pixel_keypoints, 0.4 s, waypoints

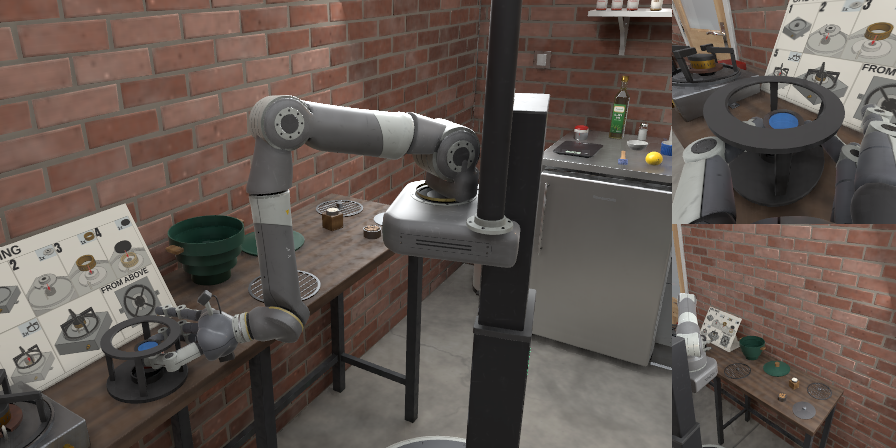R -374 258 1247, -97 23 4, -5 -37 93, 49, tips 0 -38 175, 30 106 171, 0 34 178, -30 105 172. Camera 762, -2 -93 -37

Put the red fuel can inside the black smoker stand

R372661506314698501316676489t500516496i500493503m500475492r500503498
